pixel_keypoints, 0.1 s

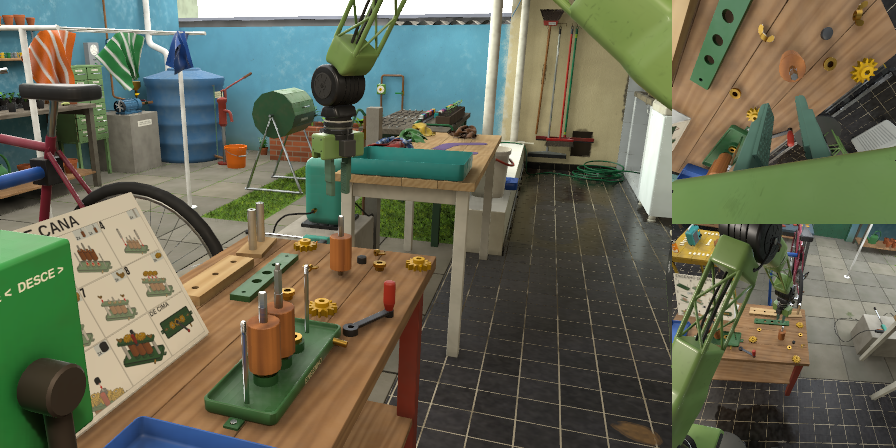R 4 -66 1325, 0 96 28, 81 -16 57, 30. Base. Camera 524, 0 -96 -29

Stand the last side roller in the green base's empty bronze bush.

R503389519494468520512464519 B500500500
